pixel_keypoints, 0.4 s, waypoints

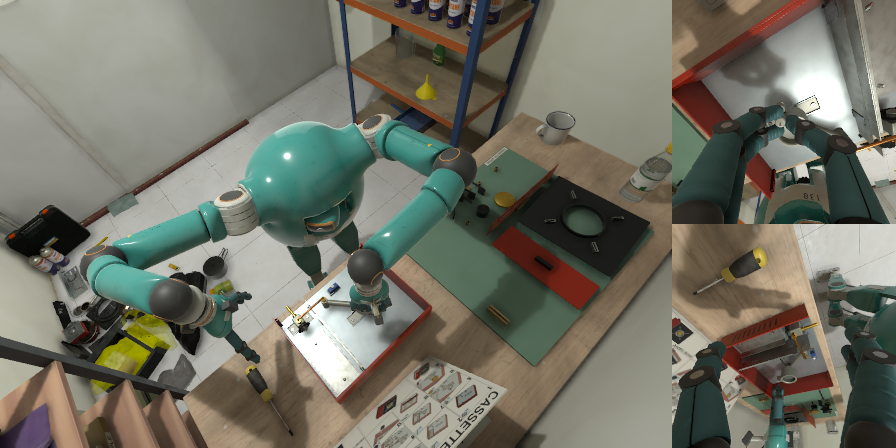R -203 237 805, 38 44 81, -32 -76 56, 126, tips 0 -75 145, 12 74 147, -12 74 147. L 90 210 879, 14 53 83, -97 23 1, 0, tips 0 9 145, 12 -9 146, -12 -7 146. Base. Camera 972, -13 -54 -83

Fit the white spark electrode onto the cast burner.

R378633500t500500500i500500500m500500500 L532595502529624502540621501t500495498i500504498m500503499 B500500500
